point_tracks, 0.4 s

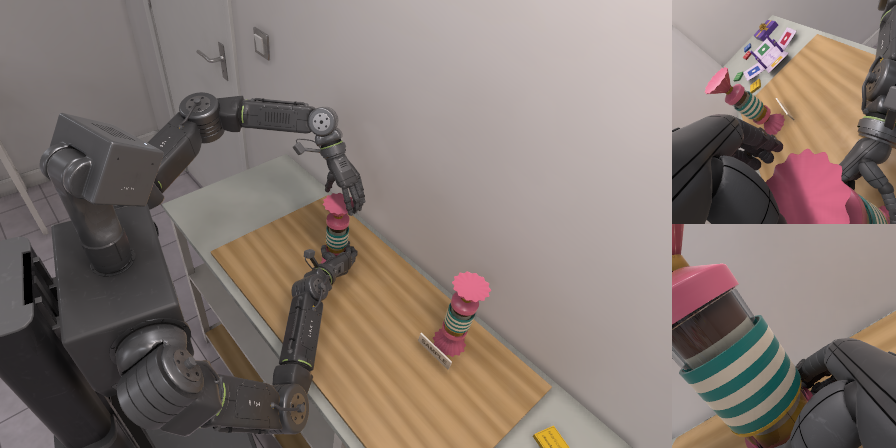R -1 64 1285, -18 -44 88, 98 -9 16, 56, tips 13 8 105, 17 77 108, 3 76 105, -11 75 102, -23 76 91. L 9 -61 1166, -5 71 70, -60 -58 55, 81, tips 13 12 103, 18 -91 104, 3 -89 105, -11 -90 102, -24 -88 86. Base. Camera 1016, 4 -72 -69
0: (343.1, 268.6, 1.180)
1: (321.3, 247.3, 1.279)
2: (347.8, 244.5, 1.291)
3: (0.013, 0.008, 0.105)
4: (0.017, 0.077, 0.108)
5: (0.003, 0.076, 0.105)
6: (-0.011, 0.075, 0.102)
7: (-0.023, 0.076, 0.091)
10: (341.5, 161.1, 1.082)
11: (326.9, 188.5, 1.193)
12: (351.0, 210.4, 1.138)
13: (0.013, 0.012, 0.103)
14: (0.018, -0.091, 0.104)
15: (0.003, -0.089, 0.105)
16: (-0.011, -0.090, 0.102)
17: (-0.024, -0.088, 0.086)
base: (0.000, 0.000, 0.000)

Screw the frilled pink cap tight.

0: (343.0, 268.6, 1.180)
1: (323.7, 247.0, 1.280)
2: (345.2, 244.8, 1.290)
3: (0.013, 0.024, 0.103)
4: (0.018, 0.076, 0.108)
5: (0.003, 0.067, 0.104)
6: (-0.011, 0.074, 0.102)
7: (-0.023, 0.076, 0.092)
10: (341.1, 160.1, 1.079)
11: (318.6, 197.9, 1.160)
12: (358.2, 199.1, 1.164)
13: (0.013, 0.011, 0.103)
14: (0.018, -0.089, 0.104)
15: (0.003, -0.090, 0.105)
17: (-0.023, -0.088, 0.086)
